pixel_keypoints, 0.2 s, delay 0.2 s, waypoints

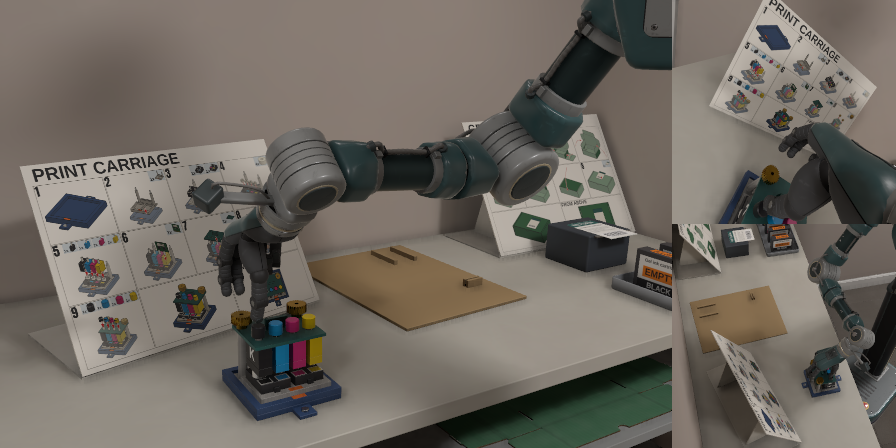R -115 93 881, -9 94 33, -50 -34 80, 60, tips 15 9 125, 24 84 126, 6 85 126, -10 40 66, -21 39 59. Base. Camera 445, 1 -97 -26

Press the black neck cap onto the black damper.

R415485503422638504399600500t500500500i500500500m500500500r500500500l500500500 B500500500
